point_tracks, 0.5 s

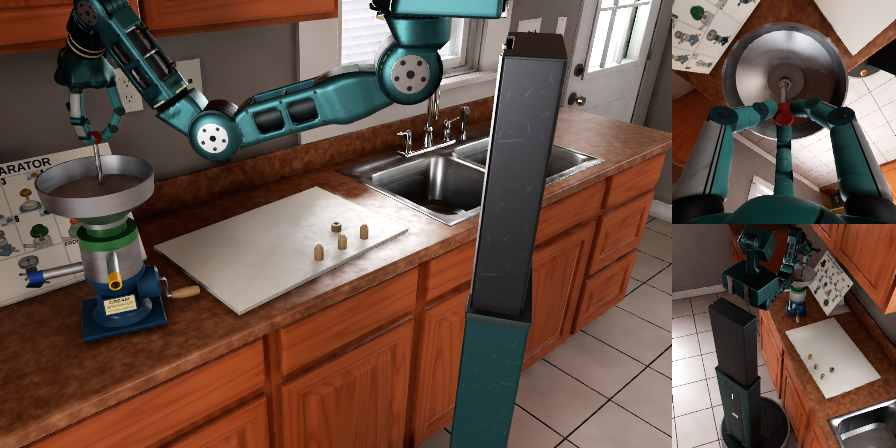R -445 -165 1060, -6 88 47, 82 31 -48, 18, tips 0 -17 152, 14 8 152, -15 9 151. Base. Camera 752, 1 -89 -46
0: (83.5, 67.2, 1.004)
1: (86.8, 130.7, 1.069)
2: (99.5, 135.4, 1.051)
3: (0.000, -0.017, 0.152)
4: (0.014, 0.008, 0.152)
5: (-0.015, 0.009, 0.151)
base: (0.000, 0.000, 0.000)

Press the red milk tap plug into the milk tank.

0: (75.3, 82.6, 1.002)
1: (84.6, 146.6, 1.064)
2: (92.3, 149.1, 1.053)
3: (0.000, -0.007, 0.147)
4: (0.002, 0.000, 0.145)
5: (-0.004, 0.002, 0.145)
